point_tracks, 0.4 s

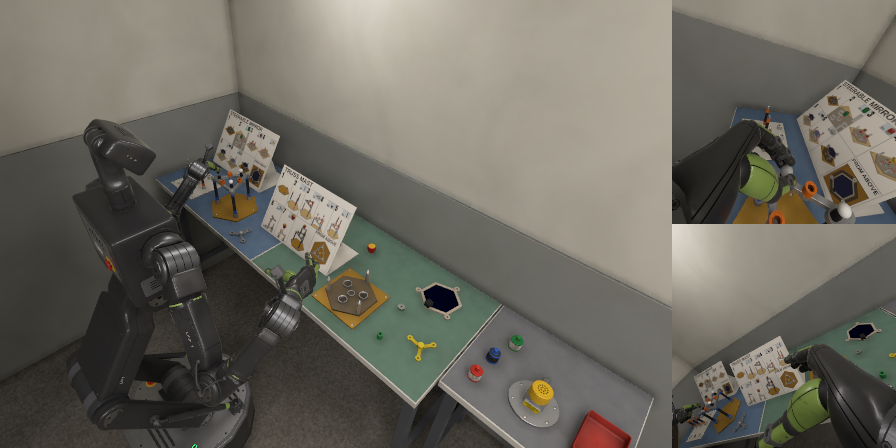R -127 110 1075, -49 -29 82, 86 -29 42, 96, tips 15 -12 123, 21 106 124, 4 106 125, -13 107 122, -28 104 102. L -533 -249 1763, 43 8 90, 81 40 -43, 10, tips 14 -31 124, 23 -53 125, 6 -59 125, -10 -42 60, -21 -40 55. Base. Camera 1141, 4 -78 -63
0: (307.4, 281.6, 0.977)
1: (268.3, 270.6, 1.051)
2: (307.2, 256.5, 1.099)
3: (0.015, -0.012, 0.123)
4: (0.021, 0.106, 0.124)
5: (0.004, 0.106, 0.125)
6: (-0.013, 0.107, 0.122)
7: (-0.028, 0.104, 0.102)
10: (195.3, 161.2, 1.655)
11: (217.8, 168.3, 1.757)
12: (213.2, 166.0, 1.769)
13: (0.014, -0.031, 0.124)
14: (0.023, -0.053, 0.125)
15: (0.006, -0.059, 0.125)
16: (-0.010, -0.042, 0.060)
17: (-0.021, -0.040, 0.055)
base: (0.000, 0.000, 0.000)

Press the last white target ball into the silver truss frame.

0: (307.5, 281.6, 0.977)
1: (268.4, 270.6, 1.051)
2: (307.3, 256.5, 1.099)
10: (195.1, 161.2, 1.656)
11: (216.8, 167.9, 1.760)
12: (213.7, 166.4, 1.768)
13: (0.013, -0.036, 0.123)
14: (0.023, -0.052, 0.125)
15: (0.006, -0.055, 0.125)
17: (-0.021, -0.041, 0.055)
